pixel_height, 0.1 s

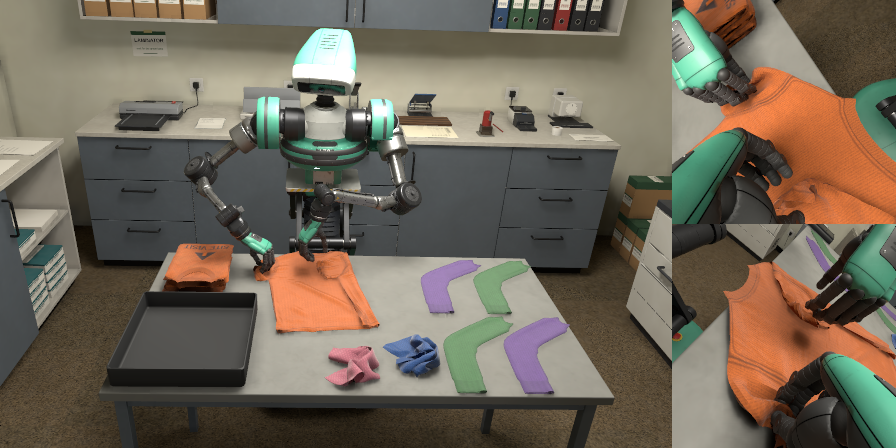R -220 996 1693, 0 100 -1, 100 0 -5, 0, tips 17 45 121, 22 59 126, 4 56 125, -12 51 122, -28 53 110. L -30 946 1714, 41 91 6, 90 -41 13, 34, tips 15 -23 124, 21 -71 125, 4 -72 125, -12 -72 122, -28 -74 109. Base. Camera 1012, 1 44 90, 100 -3 0

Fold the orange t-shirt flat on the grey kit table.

R261266016t501520490i498482493m501493497r500500500l500500500 L317245092498492503503t500501500i500499500m500499500r500499500l500499500 B500500500
